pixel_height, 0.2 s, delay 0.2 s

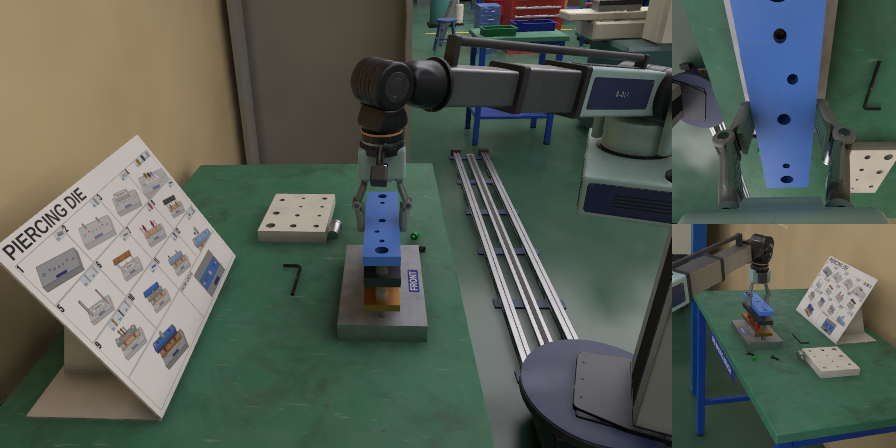R 60 407 781, 0 100 0, -100 0 8, 56. Base. Camera 556, -2 46 89, 100 4 0

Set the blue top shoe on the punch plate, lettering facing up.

R382224142500500500488
